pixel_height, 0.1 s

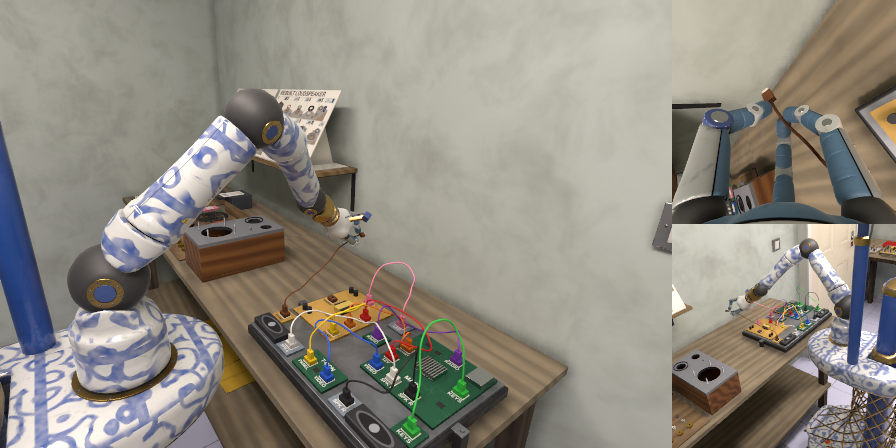R 61 403 1045, 46 62 64, -46 78 -43, 10, tips 0 -24 146, 7 3 146, -6 3 146. Base. Camera 588, 1 33 95, 100 -2 0

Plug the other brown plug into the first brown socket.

R352237185500500500496t500505500i498499499m501500499 B500500500
